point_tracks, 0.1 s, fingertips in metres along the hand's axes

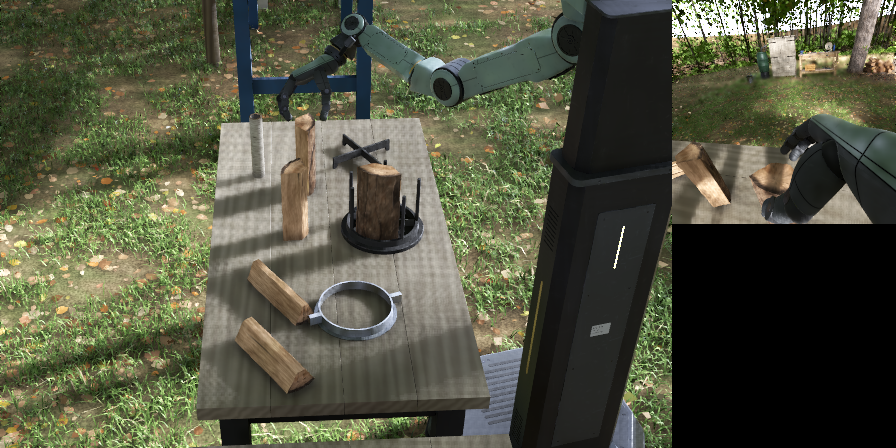R -79 -285 2418, -4 100 -6, -100 -4 6, 73, tips 20 10 149, 28 102 150, 5 102 150, -16 102 145. Base. Camera 1412, 0 -81 -59
0: (306.3, 67.4, 2.426)
1: (322.2, 113.7, 2.416)
2: (286.5, 112.6, 2.421)
3 thumb: (0.020, 0.010, 0.149)
4 index: (0.028, 0.102, 0.150)
5 middle: (0.005, 0.102, 0.150)
6 ring: (-0.016, 0.102, 0.145)
base: (0.000, 0.000, 0.000)

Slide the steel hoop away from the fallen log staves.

0: (306.4, 54.7, 2.412)
1: (322.5, 101.1, 2.402)
2: (286.6, 100.1, 2.407)
5 middle: (0.005, 0.101, 0.150)
6 ring: (-0.016, 0.103, 0.145)
